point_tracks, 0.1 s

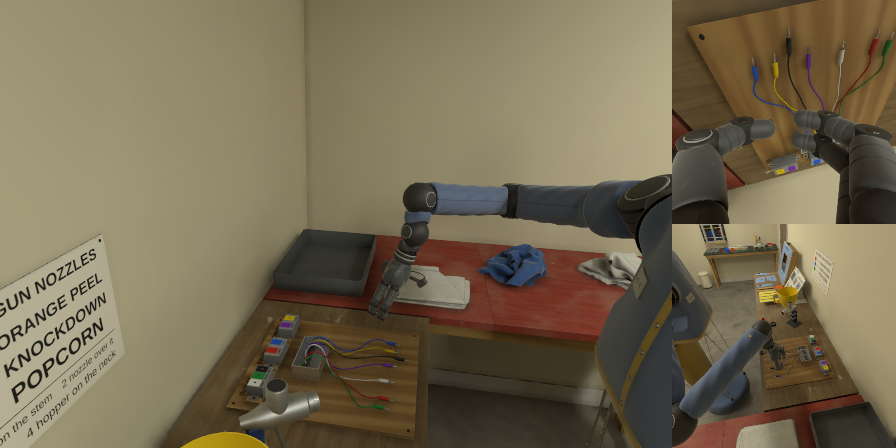R 129 261 1329, -33 90 28, -40 14 -91, 20, tips 0 -22 159, 15 20 160, -15 20 160. Base. Camera 842, 1 -93 -36
0: (394.6, 276.8, 1.295)
1: (381.3, 310.4, 1.347)
2: (377.1, 314.7, 1.311)
3: (0.000, -0.022, 0.159)
4: (0.015, 0.020, 0.160)
5: (-0.015, 0.020, 0.160)
base: (0.000, 0.000, 0.000)

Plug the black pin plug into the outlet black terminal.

0: (394.4, 282.2, 1.286)
1: (384.1, 316.3, 1.339)
2: (380.0, 321.3, 1.303)
base: (0.000, 0.000, 0.001)
